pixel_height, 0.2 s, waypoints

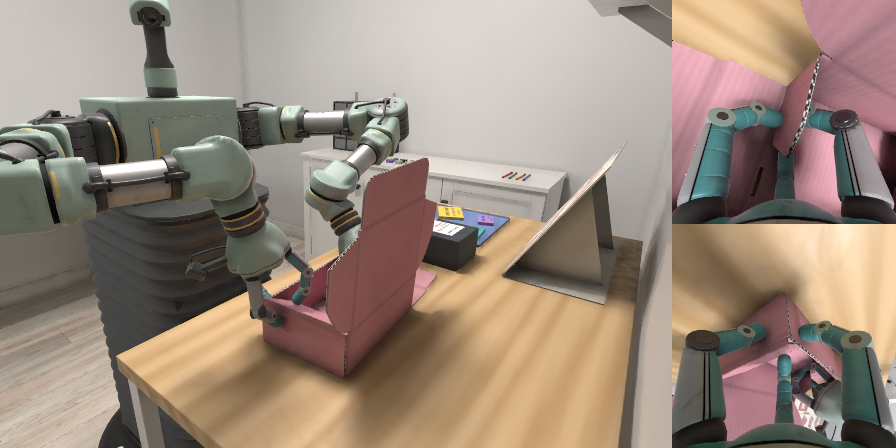R -84 332 550, 27 95 16, 17 -21 96, 40, tips 0 -32 143, 24 13 142, -22 14 141. L 106 381 669, 51 78 -37, 20 -52 -83, 0, tips 0 9 133, 11 -4 132, -5 1 133. Base. Camera 396, 0 33 94, 100 -1 0

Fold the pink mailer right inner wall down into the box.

R277309055488505517469t500517484i486489481m511493484 L388300003502501499503t500486490i483507486m518506484 B500499500
